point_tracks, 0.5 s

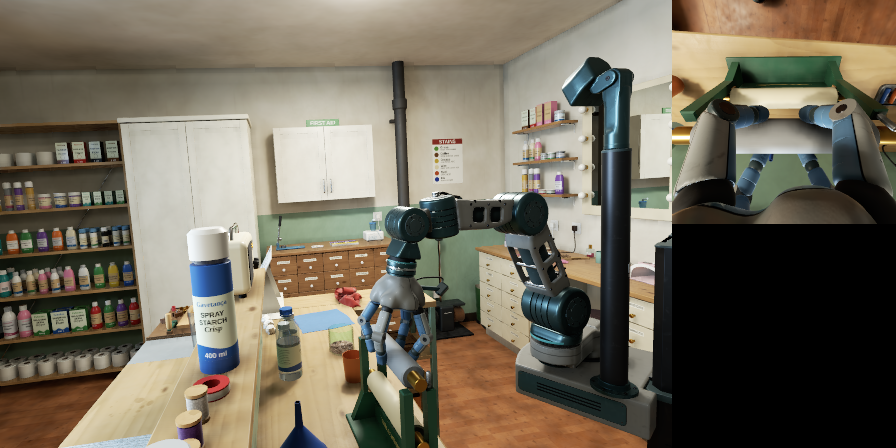R 113 259 785, -11 99 6, -53 -1 -85, 61, tips 0 -39 157, 40 0 157, 0 40 156, -41 0 157. Base. Camera 564, -6 -99 -10
0: (397.1, 292.1, 0.778)
1: (397.9, 344.6, 0.819)
2: (381.7, 355.3, 0.751)
3: (0.000, -0.039, 0.157)
4: (0.040, 0.000, 0.157)
5: (0.000, 0.040, 0.156)
6: (-0.041, 0.000, 0.157)
base: (0.000, 0.000, 0.000)

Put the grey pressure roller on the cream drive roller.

0: (398.1, 313.3, 0.784)
1: (397.5, 365.5, 0.818)
2: (384.4, 375.6, 0.763)
3: (0.000, -0.022, 0.152)
4: (0.012, -0.003, 0.146)
5: (-0.001, 0.011, 0.144)
6: (-0.012, -0.003, 0.145)
